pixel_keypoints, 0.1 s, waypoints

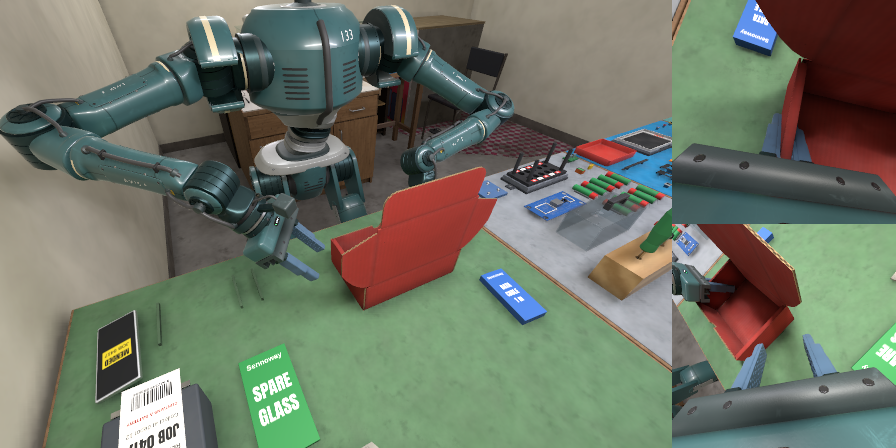R -40 64 540, 66 56 50, -13 75 -65, 52. L 235 57 712, 24 96 16, -90 28 -33, 9. Base. Camera 1330, -1 -77 -64

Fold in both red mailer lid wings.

R411540395472547433478599424 L587466516593542515601537511 B501501500
